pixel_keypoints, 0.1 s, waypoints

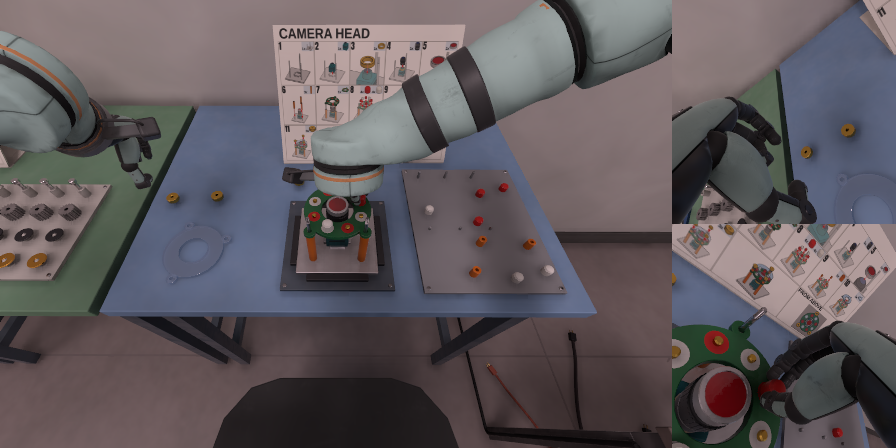R 41 -51 503, 3 56 83, 35 -78 52, 11, tips 13 29 104, 20 51 105, 5 53 105. L -284 -82 430, 0 57 82, 35 77 -54, 25, tips 13 -13 91, 13 -66 91, 5 -36 63. Base. Head 0 48. Camera 508, 0 -57 -82

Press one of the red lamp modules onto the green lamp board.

R525376500520463505524450495t500510497i500497499m500494498 L259308498315435496315403502t500500500i500500500m500500500 B500500500 E498495
